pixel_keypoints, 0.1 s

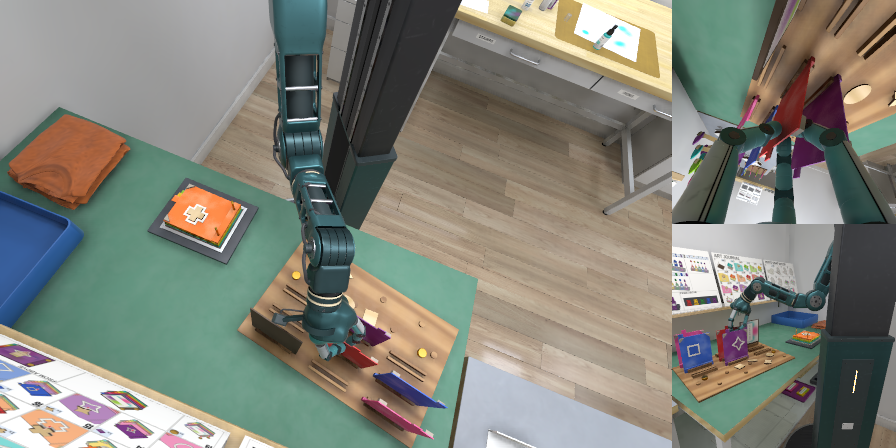R 15 236 692, 26 63 73, 51 -73 45, 7, tips 0 -12 152, 10 6 153, -10 6 153. Base. Camera 863, 15 -43 -89

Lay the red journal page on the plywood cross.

R490634500504679502509666498t500504500i496498500m504498500 B500500500
